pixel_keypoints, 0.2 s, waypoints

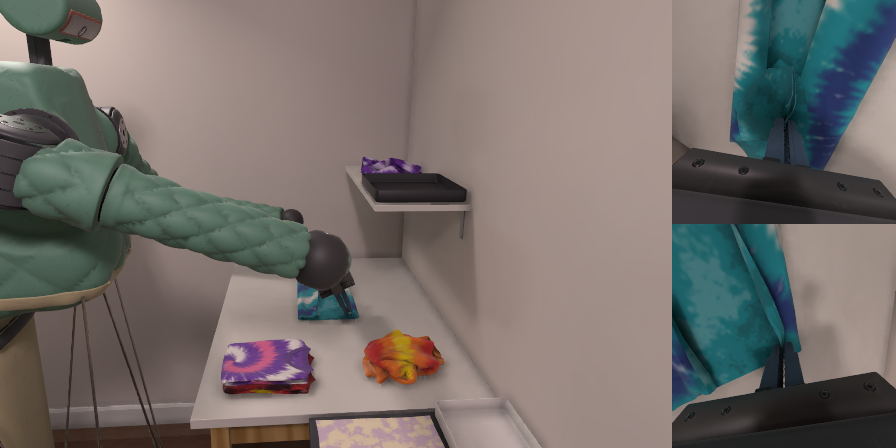R 35 264 1499, 40 87 29, 91 -41 -2, 4. L -76 171 1779, 40 87 29, -91 42 2, 4. Base. Camera 1472, 2 -96 -27

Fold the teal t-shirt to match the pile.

R495577501506629501515622501 L465530501474574501482568501 B500499500
